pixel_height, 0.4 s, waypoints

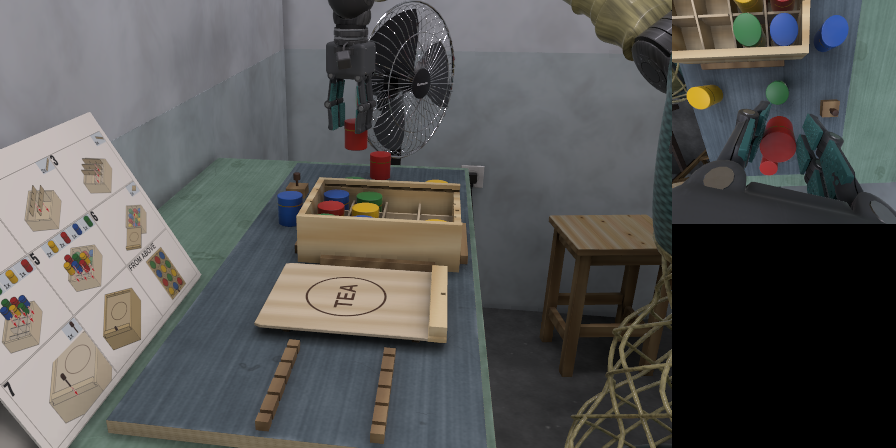R 26 284 1216, -1 100 0, -88 -1 47, 45. Base. Camera 469, 0 38 92, 100 1 0

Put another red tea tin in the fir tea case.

R400135184499535500491 B500500500
